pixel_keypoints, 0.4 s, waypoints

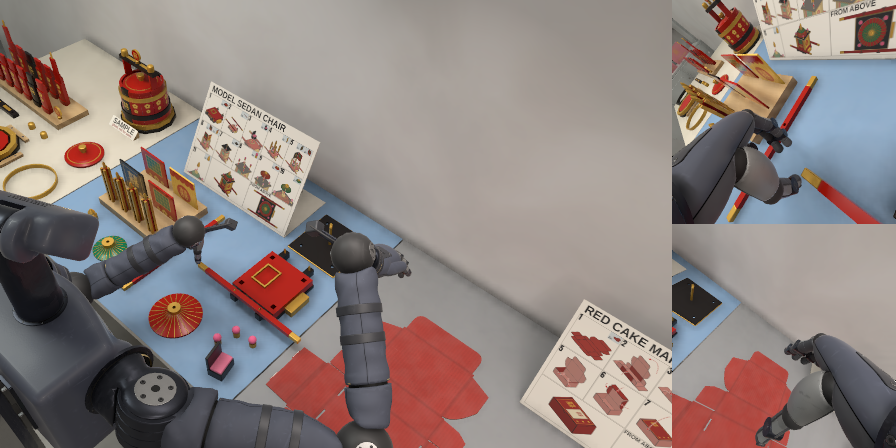R 73 119 1239, -6 68 73, 64 -54 55, 96, tips 15 -12 123, 21 106 124, 4 106 125, -13 107 122, -28 104 102. L -370 74 1649, -6 68 73, 33 70 -63, 38, tips 15 -21 124, 24 -74 126, 7 -73 125, -10 -41 65, -21 -39 59. Camera 1353, 6 -68 -73

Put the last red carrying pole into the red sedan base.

R542529500517614500553563500 L334476531347531532332512527t499500500i500499500m500500500r500500500l500500500
